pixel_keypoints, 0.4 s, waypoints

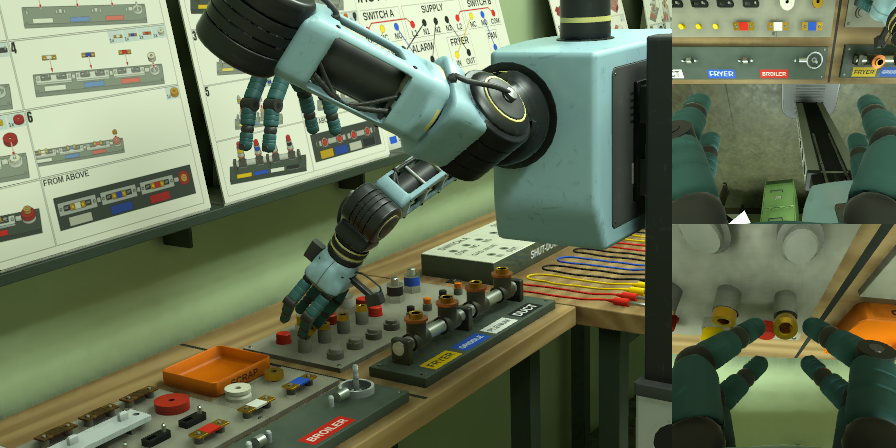R -52 148 1755, -47 75 47, -48 23 -85, 28, tips 19 -22 131, 19 22 131, -19 23 131, -19 -22 131. L -56 -115 1414, 6 97 23, 60 -22 77, 112, tips 19 66 131, 19 -66 131, -19 -66 131, -19 66 131. Base. Camera 597, -5 -97 -23

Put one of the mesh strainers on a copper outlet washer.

R501556500471635496461645504t500507500i500492499m500491500r500508499 L449220500486351500421375500 B500500500
